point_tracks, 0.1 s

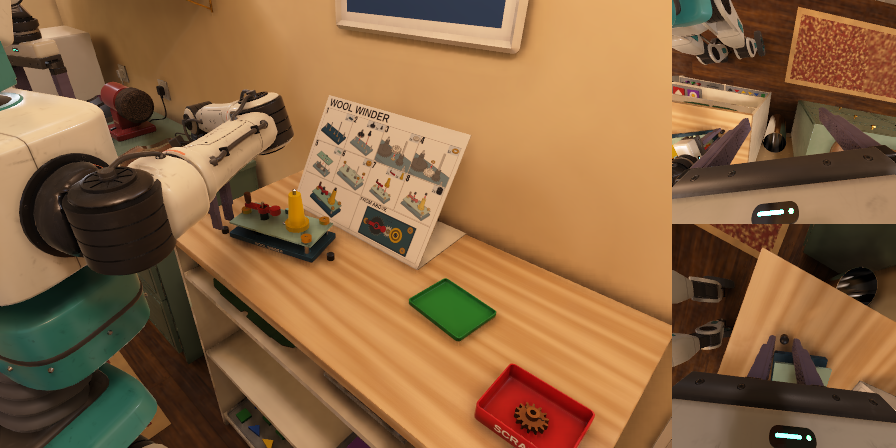R -277 -11 1093, 3 84 55, 48 -49 73, 32. L -619 -230 982, 3 84 54, -89 -22 40, 128. Base. Camera 1454, -3 -84 -54
0: (213.2, 174.9, 1.027)
1: (215.1, 223.9, 1.074)
2: (229.1, 213.7, 1.112)
10: (32.6, 62.5, 0.917)
11: (33.8, 114.5, 1.012)
12: (76.6, 123.2, 0.953)
base: (0.000, 0.000, 0.000)

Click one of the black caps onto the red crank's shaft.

0: (213.8, 177.4, 1.032)
1: (215.6, 226.1, 1.079)
2: (229.5, 215.8, 1.116)
